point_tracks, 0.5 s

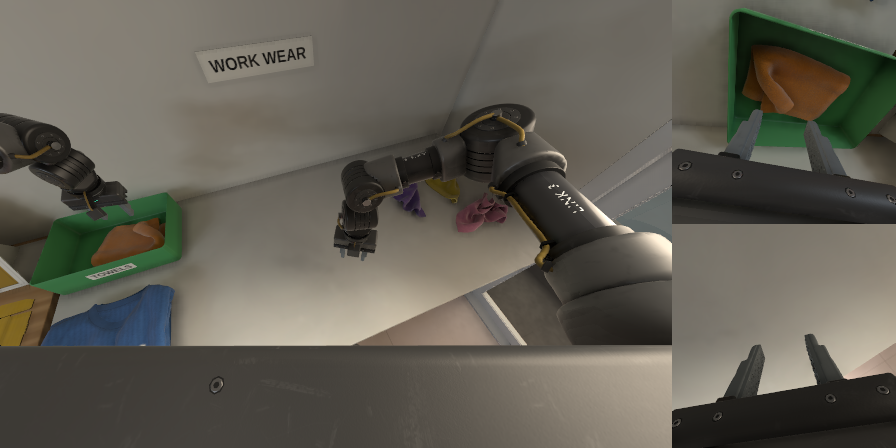R 52 93 679, 0 56 83, 98 15 -10, 49. L -656 -32 671, -28 45 85, -90 20 -40, 51. Base. Head 0 56. Camera 747, 0 -56 -83
0: (355.2, 233.3, 0.579)
1: (340.8, 252.0, 0.682)
2: (363.5, 255.7, 0.675)
10: (89.6, 189.3, 0.568)
11: (100.4, 214.5, 0.657)
12: (130.8, 210.2, 0.685)
base: (0.000, 0.000, 0.000)
head: (-0.001, 0.977)

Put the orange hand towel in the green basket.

0: (355.1, 233.2, 0.580)
1: (340.8, 251.9, 0.682)
2: (363.4, 255.6, 0.676)
10: (99.3, 200.0, 0.621)
11: (107.6, 222.6, 0.709)
12: (138.1, 212.3, 0.744)
